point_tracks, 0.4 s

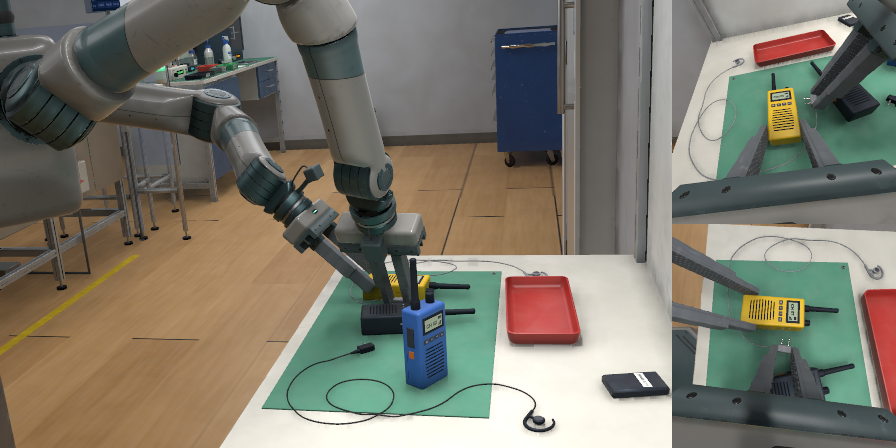R 102 120 1321, 24 75 62, 92 3 -40, 24. L 63 94 1409, 75 66 -4, -29 29 -91, 55. Camera 1336, -8 -96 -27
0: (382.1, 242.4, 1.247)
1: (384.6, 295.1, 1.330)
2: (409.9, 296.8, 1.312)
10: (319.5, 231.9, 1.413)
11: (365.7, 284.4, 1.375)
12: (376.4, 269.7, 1.443)

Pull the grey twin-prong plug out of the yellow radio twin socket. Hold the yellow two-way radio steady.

0: (383.0, 246.5, 1.248)
1: (391.6, 299.4, 1.327)
2: (403.2, 300.2, 1.319)
10: (320.0, 233.3, 1.414)
11: (366.9, 285.1, 1.381)
12: (375.9, 272.1, 1.440)
